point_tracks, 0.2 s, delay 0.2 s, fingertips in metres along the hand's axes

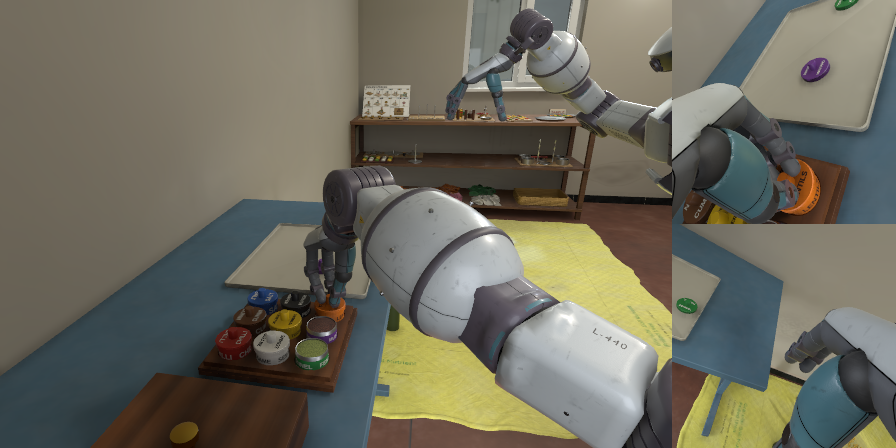R 404 -315 1240, 2 94 35, -91 -13 38, 119, tips 21 -14 152, 30 130 154, 6 130 155. L -9 130 791, 2 94 35, 55 28 -79, 3, tips 21 -48 153, 34 -72 154, 9 -71 154. Base. Camera 1265, -2 -94 -35
0: (479.4, 69.5, 1.198)
1: (500.9, 114.5, 1.213)
2: (450.7, 113.0, 1.266)
3 thumb: (0.021, -0.014, 0.152)
4 index: (0.030, 0.130, 0.154)
5 middle: (0.006, 0.130, 0.155)
10: (328.7, 233.0, 0.749)
11: (333.6, 296.2, 0.782)
12: (326.7, 291.0, 0.801)
13 thumb: (0.021, -0.048, 0.153)
14 index: (0.034, -0.072, 0.154)
15 middle: (0.009, -0.071, 0.154)
base: (0.000, 0.000, 0.000)

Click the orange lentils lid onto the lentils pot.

0: (477.8, 69.9, 1.198)
1: (499.4, 114.8, 1.214)
2: (449.3, 113.4, 1.267)
10: (327.8, 228.8, 0.747)
11: (332.4, 292.1, 0.781)
12: (326.5, 287.7, 0.797)
13 thumb: (0.023, -0.060, 0.149)
14 index: (0.033, -0.065, 0.152)
15 middle: (0.008, -0.065, 0.152)
